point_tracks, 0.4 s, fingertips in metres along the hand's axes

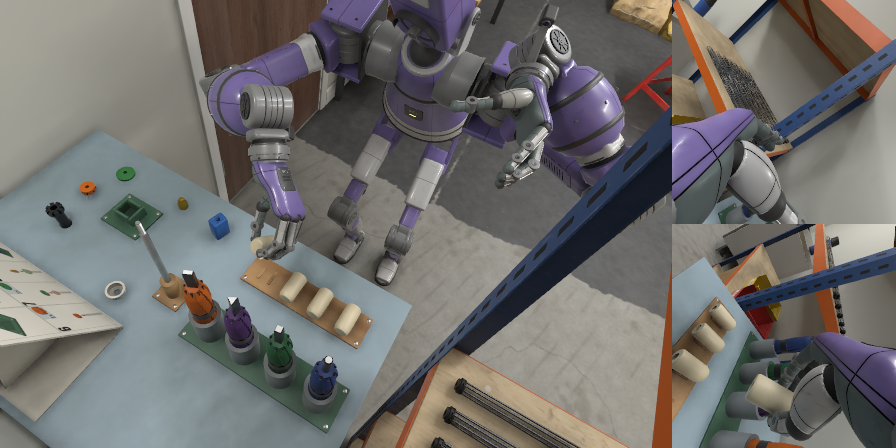R -121 32 709, -48 79 37, 72 60 -35, 27, tips 15 27 124, 21 69 125, 4 70 125, -12 64 122. L 196 -117 560, -89 38 -25, -45 -81 38, 96, tips 15 12 123, 21 -106 124, 4 -106 125, -13 -107 122. Camera 801, 10 -55 -83
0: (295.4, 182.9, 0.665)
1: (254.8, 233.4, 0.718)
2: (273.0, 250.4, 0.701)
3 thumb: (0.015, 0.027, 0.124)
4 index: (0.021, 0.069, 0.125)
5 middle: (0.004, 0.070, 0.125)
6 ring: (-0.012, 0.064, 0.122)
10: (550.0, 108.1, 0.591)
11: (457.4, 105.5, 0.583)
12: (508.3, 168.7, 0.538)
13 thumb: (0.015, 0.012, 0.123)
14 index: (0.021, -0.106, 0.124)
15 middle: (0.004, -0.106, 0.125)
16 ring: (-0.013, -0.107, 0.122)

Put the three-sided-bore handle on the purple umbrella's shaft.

0: (315.0, 180.5, 0.624)
1: (256.7, 229.2, 0.653)
2: (268.1, 244.0, 0.641)
3 thumb: (0.016, 0.042, 0.120)
4 index: (0.020, 0.059, 0.123)
5 middle: (0.004, 0.064, 0.123)
